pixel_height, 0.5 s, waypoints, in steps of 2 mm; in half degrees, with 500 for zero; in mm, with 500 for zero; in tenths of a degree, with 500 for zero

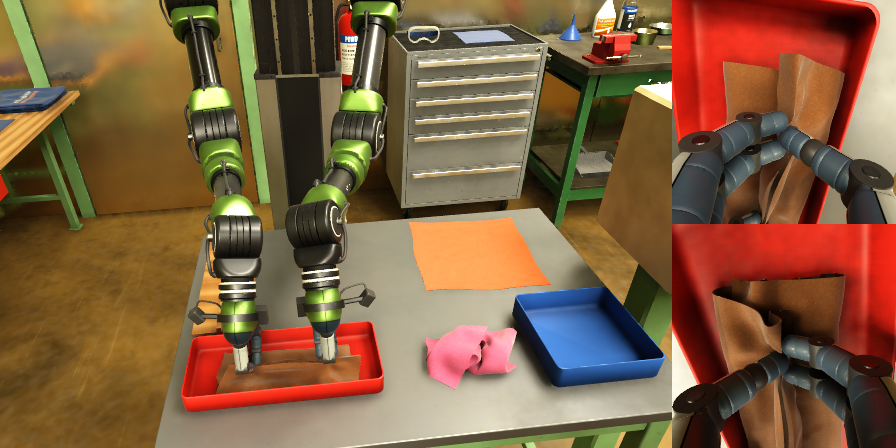R -179 675 602, 0 100 1, 0 -1 100, 0, tips 0 -5 142, 12 7 144, -12 6 144. L -40 653 601, 0 100 3, 13 3 -99, 0, tips 0 5 142, 12 -6 144, -12 -5 144. Base. Camera 1560, -2 54 84, 100 4 0

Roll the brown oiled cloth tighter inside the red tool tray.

R245360452501500500500t500514493i500488495m500489495 L326353454499500500500t500486492i500512494m500512494 B500500500
